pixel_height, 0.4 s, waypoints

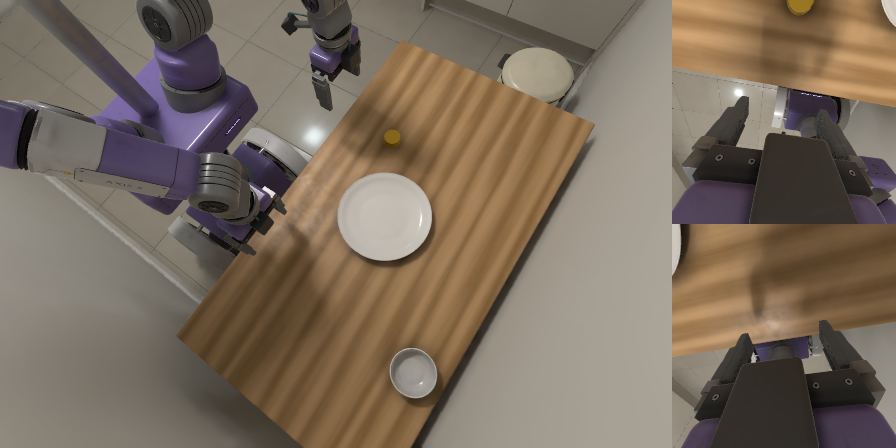R -219 645 202, 0 100 0, -57 0 -82, 94. L -56 597 503, 0 100 0, -57 0 -82, 94. Camera 705, -10 95 30, 99 11 0

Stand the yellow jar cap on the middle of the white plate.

R263228060 L392121077500500501474
